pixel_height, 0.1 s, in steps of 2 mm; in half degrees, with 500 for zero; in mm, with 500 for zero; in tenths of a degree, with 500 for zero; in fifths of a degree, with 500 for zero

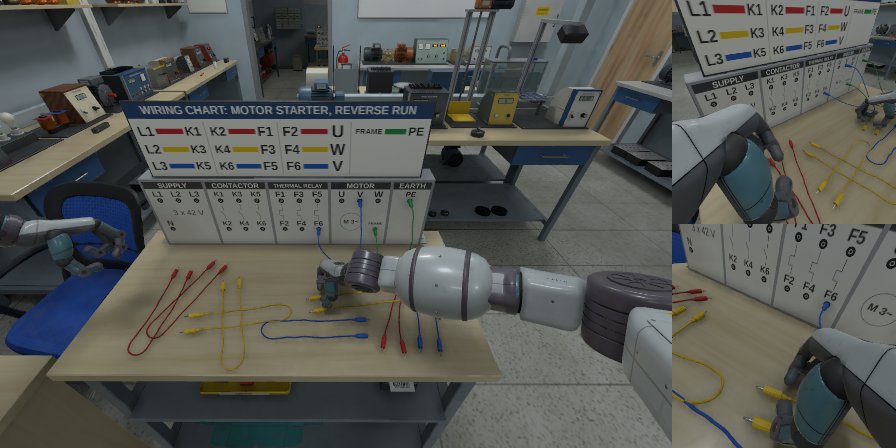R -43 698 544, -30 95 -8, -22 1 98, 12, tips 24 35 133, 26 81 136, 9 54 92. L -543 498 481, 47 87 -16, -34 1 -94, 13, tips 24 -35 133, 26 -82 136, 8 -54 93. Base. Head 0 38. Camera 1519, 0 62 79, 100 0 0

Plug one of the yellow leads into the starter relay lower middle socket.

R321294411501501500500t500499500i500500500m500500500 L109263511500500500499t500500500i500500500m500500500 B500500500
